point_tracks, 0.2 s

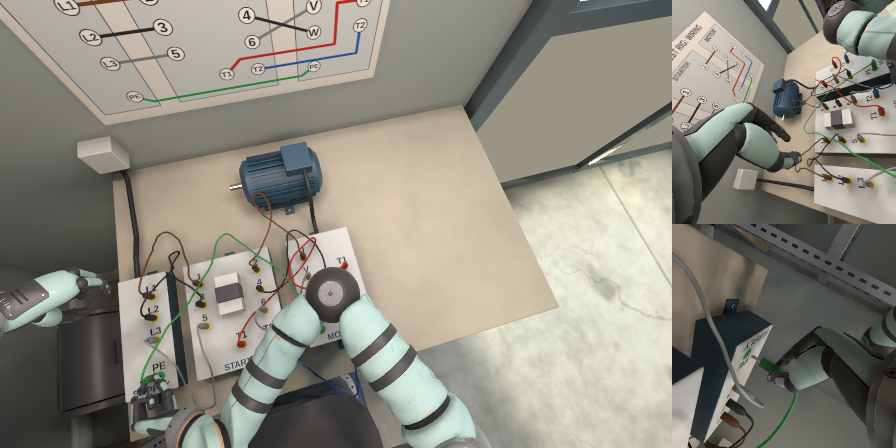R -343 292 596, -50 -62 60, -85 50 -19, 2, tips 15 28 104, 13 48 105, 5 38 53. L -338 108 453, -6 33 94, -59 75 -30, 10, tips 13 -23 104, 13 -55 106, 6 -37 62. Base. Camera 781, 6 -33 -94
0: (159.6, 450.2, 0.523)
1: (153.9, 378.5, 0.598)
2: (142.5, 385.5, 0.594)
3: (0.015, 0.028, 0.104)
4: (0.013, 0.048, 0.105)
5: (0.005, 0.038, 0.053)
10: (19.2, 287.9, 0.340)
11: (84.1, 309.2, 0.449)
12: (101.7, 291.4, 0.458)
13: (0.013, -0.023, 0.104)
14: (0.013, -0.055, 0.106)
15: (0.006, -0.037, 0.062)
base: (0.000, 0.000, 0.000)

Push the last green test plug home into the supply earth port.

0: (161.6, 449.0, 0.527)
1: (155.1, 378.1, 0.601)
2: (144.8, 384.5, 0.597)
3: (0.015, 0.042, 0.099)
4: (0.016, 0.034, 0.100)
5: (0.005, 0.038, 0.052)
10: (19.5, 287.7, 0.340)
11: (84.3, 309.1, 0.449)
12: (101.8, 291.3, 0.458)
14: (0.013, -0.055, 0.105)
